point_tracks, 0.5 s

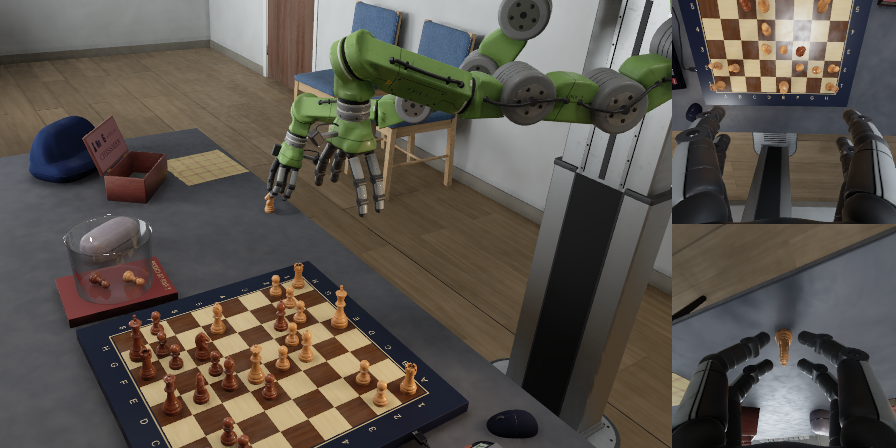R -167 -94 1796, -35 86 37, 24 47 -85, 30, tips 18 -23 147, 18 24 147, -18 24 147, -18 -22 147. L 23 -59 1179, -5 88 47, -55 -42 72, 126, tips 18 74 147, 18 -74 147, -18 -74 147, -18 74 147. Camera 838, 5 -88 -47
0: (290.0, 152.4, 1.751)
1: (275.2, 186.6, 1.817)
2: (278.1, 194.0, 1.774)
3: (0.018, -0.023, 0.147)
4: (0.018, 0.024, 0.147)
5: (-0.018, 0.024, 0.147)
6: (-0.018, -0.022, 0.147)
10: (351.1, 130.7, 1.123)
11: (326.1, 177.1, 1.232)
12: (369.9, 207.0, 1.126)
13: (0.018, 0.074, 0.147)
14: (0.018, -0.074, 0.147)
15: (-0.018, -0.074, 0.147)
16: (-0.018, 0.074, 0.147)

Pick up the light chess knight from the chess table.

0: (288.6, 156.1, 1.755)
1: (274.2, 191.3, 1.814)
2: (276.1, 196.2, 1.786)
3: (0.018, -0.013, 0.147)
4: (0.018, 0.014, 0.147)
5: (-0.018, 0.014, 0.147)
6: (-0.018, -0.010, 0.147)
10: (351.2, 130.7, 1.123)
11: (326.1, 177.1, 1.232)
12: (370.0, 207.0, 1.126)
